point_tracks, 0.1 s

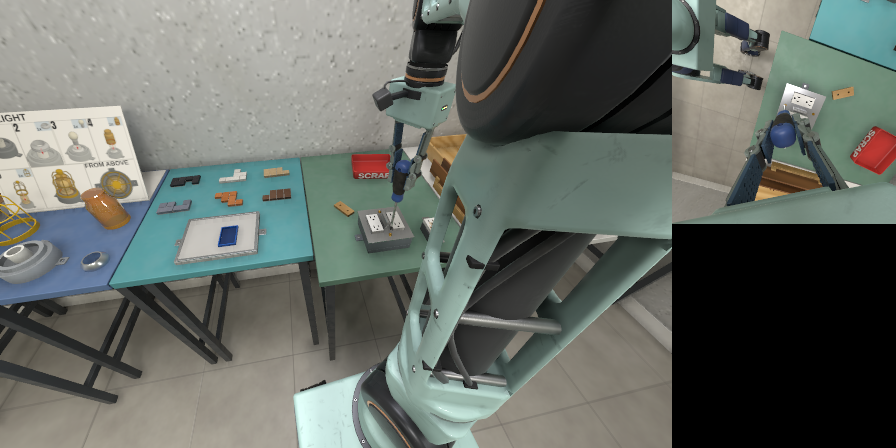R 144 -104 527, 0 72 69, -69 -50 52, 31. Base. Camera 549, 0 -70 -71
0: (413.9, 118.7, 0.444)
1: (411.1, 179.8, 0.514)
2: (391.7, 170.4, 0.541)
base: (0.000, 0.000, 0.000)

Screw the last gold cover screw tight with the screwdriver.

0: (413.4, 123.0, 0.447)
1: (405.2, 179.9, 0.526)
2: (396.3, 176.8, 0.535)
